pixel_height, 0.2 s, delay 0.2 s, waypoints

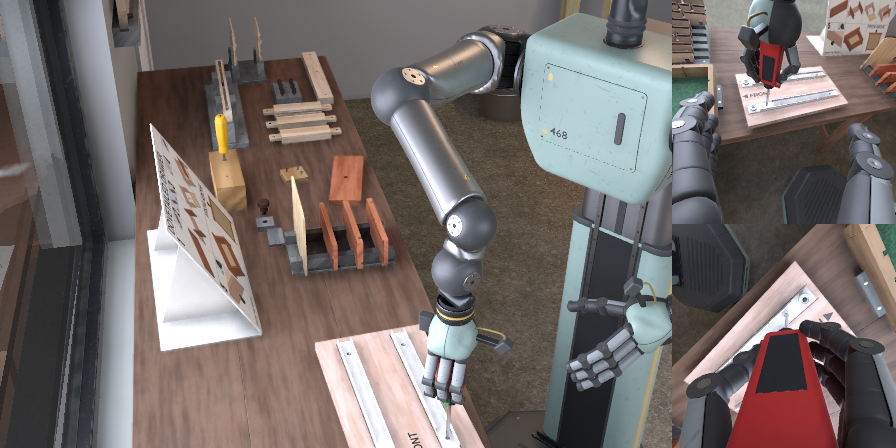R 172 1051 1124, 2 100 3, -43 3 -90, 36, tips 0 -25 144, 23 24 146, 0 29 146, -23 27 146. L 367 953 1114, -86 47 19, 16 -12 98, 126, tips 0 76 145, 23 -74 147, 0 -74 147, -23 -74 147. Base. Camera 1204, -1 55 84, 100 2 0

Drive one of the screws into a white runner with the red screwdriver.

R451387139500502500486t500530486i500481494m500490498r500481495 L578339250 B500499500
